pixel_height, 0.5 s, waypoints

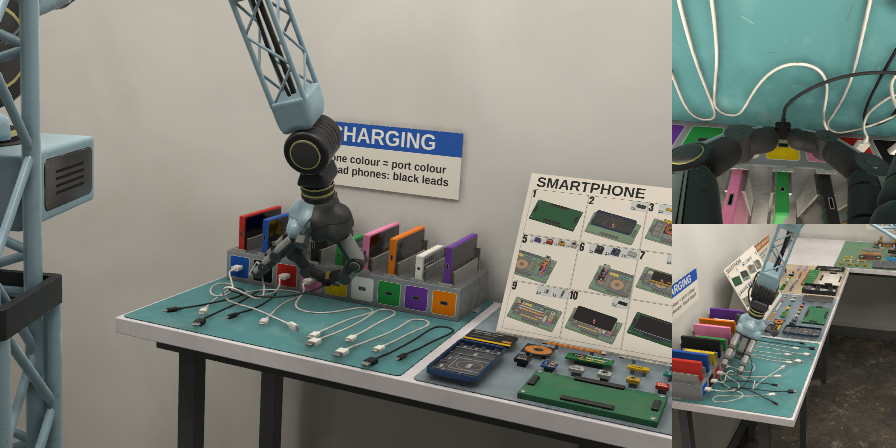R 5 443 1676, 13 94 33, -92 -1 38, 8, tips 0 -18 159, 30 127 155, 0 13 161, -30 128 154. Camera 495, 1 20 98, 100 -5 0

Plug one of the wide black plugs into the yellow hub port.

R321280063496568509492t500511493i500500500m500483490r500500501
